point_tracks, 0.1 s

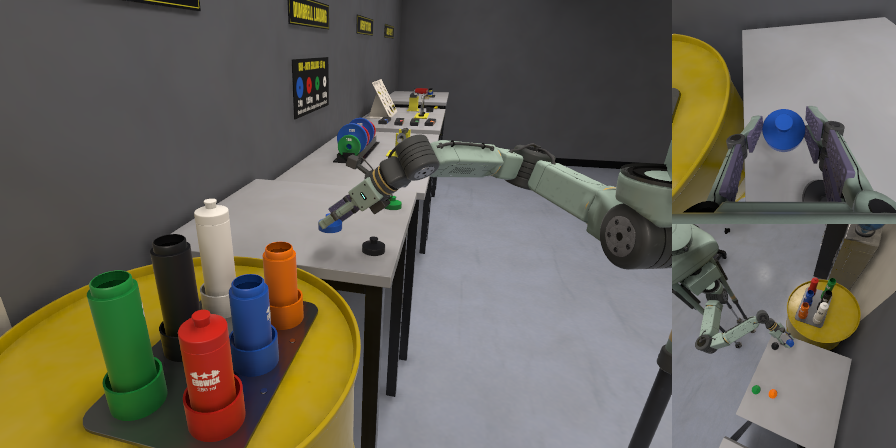R -7 -16 962, -68 47 56, 44 -35 83, 54. Base. Camera 452, 0 -92 -39
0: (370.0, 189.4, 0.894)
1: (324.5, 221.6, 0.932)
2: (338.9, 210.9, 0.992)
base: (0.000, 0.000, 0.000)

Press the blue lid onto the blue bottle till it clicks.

0: (366.6, 180.8, 0.847)
1: (319.8, 215.5, 0.882)
2: (330.5, 206.1, 0.934)
